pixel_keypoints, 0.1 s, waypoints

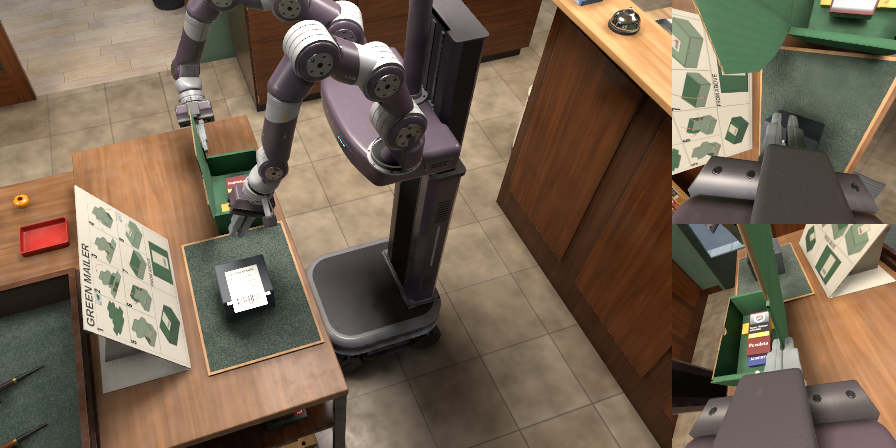R -358 -204 1635, 23 97 -10, -97 22 -13, 4. L -234 14 1440, -44 65 62, 86 12 49, 10. Base. Camera 1270, 0 -63 -78

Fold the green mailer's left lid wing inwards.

R358323501370386501364388502 L410465490401508500389508500 B500501500
